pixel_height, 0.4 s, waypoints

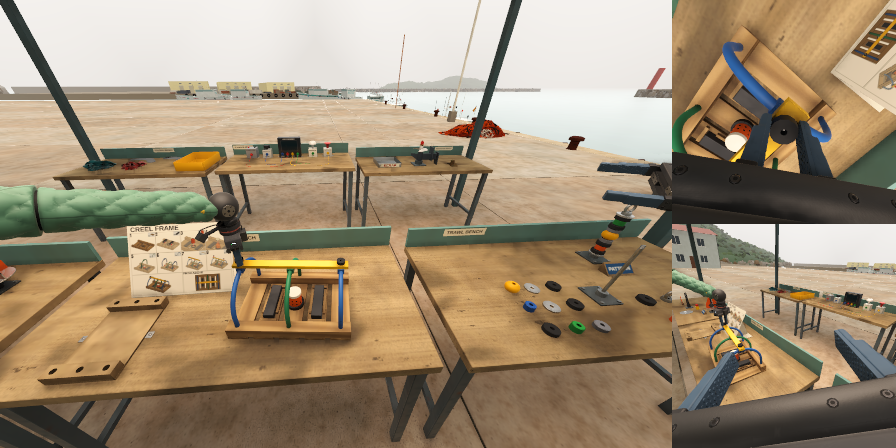R 613 178 480, -81 7 58, 54 -26 80, 110. L -343 516 609, 0 100 0, -46 0 89, 29. Base. Head -4 31. Camera 756, 0 52 85, 100 0 0

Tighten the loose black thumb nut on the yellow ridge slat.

R608179578 L238259240500546500471 B500500500 E501500
